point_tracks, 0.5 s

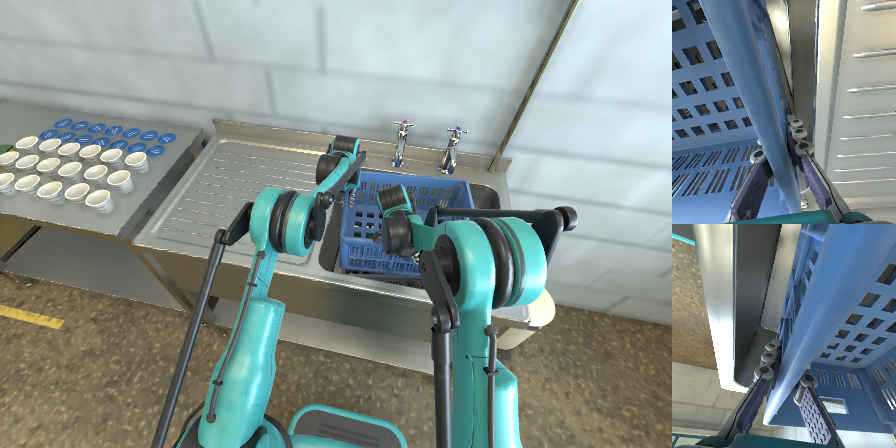R 242 94 924, 41 58 70, 10 -79 60, 9. L 38 -73 1078, 5 51 86, -99 -6 9, 10. Camera 827, 0 -63 -78
0: (407.4, 232.2, 0.840)
1: (418.2, 259.6, 0.915)
2: (417.7, 251.0, 0.933)
10: (345.4, 179.2, 0.975)
11: (341.8, 201.2, 1.079)
12: (350.5, 201.7, 1.077)

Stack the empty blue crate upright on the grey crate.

0: (407.8, 234.7, 0.866)
1: (418.4, 258.5, 0.947)
2: (417.7, 252.7, 0.958)
10: (342.9, 184.8, 0.996)
11: (341.3, 204.9, 1.102)
12: (347.0, 205.0, 1.101)
